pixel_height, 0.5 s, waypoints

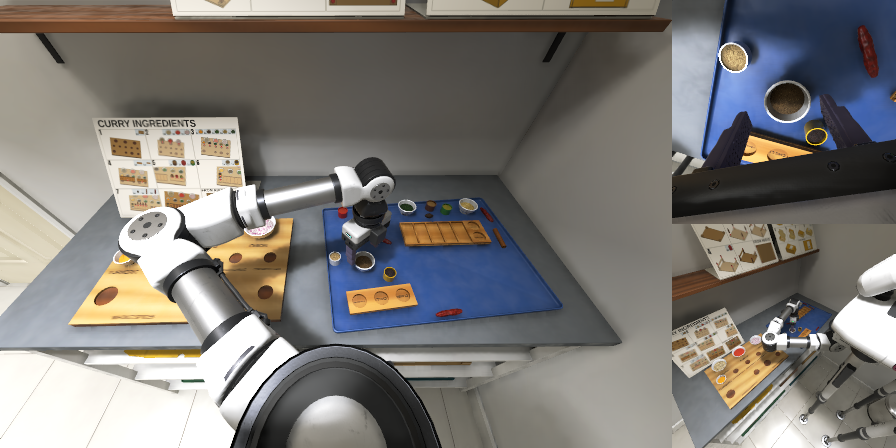R 69 501 361, 0 100 0, 76 0 65, 74. Base. Head 0 48. Camera 577, 0 74 67, 100 0 0

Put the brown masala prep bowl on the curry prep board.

R363259033500500500500 B500500500 E499500
